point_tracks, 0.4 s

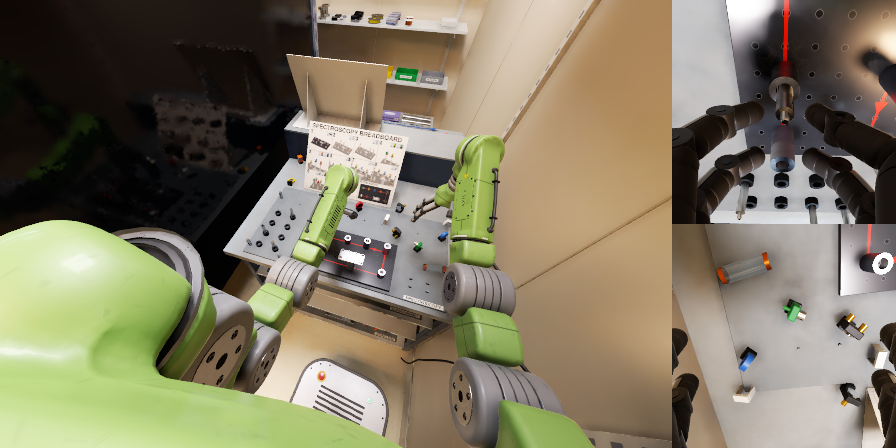R 325 -7 709, 0 61 79, -92 -31 24, 126, tips 18 -74 147, 18 74 147, -18 74 147, -18 -74 147. L -43 8 842, -24 53 82, -31 76 -58, 27, tips 18 22 146, 18 -22 146, -18 -21 146, -18 22 146. Base. Camera 763, 0 -61 -80
0: (453.5, 193.9, 0.614)
1: (461.9, 228.1, 0.692)
2: (414.4, 214.0, 0.726)
3: (0.018, -0.074, 0.147)
4: (0.018, 0.074, 0.147)
5: (-0.018, 0.074, 0.147)
6: (-0.018, -0.074, 0.147)
10: (330.7, 206.4, 0.744)
11: (321.4, 230.0, 0.828)
12: (325.7, 220.4, 0.856)
13: (0.018, 0.022, 0.146)
14: (0.018, -0.022, 0.146)
15: (-0.018, -0.021, 0.146)
16: (-0.018, 0.022, 0.146)
base: (0.000, 0.000, 0.000)

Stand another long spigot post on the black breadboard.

0: (453.5, 193.9, 0.614)
1: (461.9, 228.0, 0.692)
2: (414.4, 213.9, 0.726)
10: (323.3, 200.8, 0.718)
11: (314.8, 225.7, 0.803)
12: (320.6, 216.4, 0.830)
13: (0.018, 0.021, 0.146)
14: (0.018, -0.021, 0.146)
15: (-0.018, -0.021, 0.147)
16: (-0.018, 0.021, 0.146)
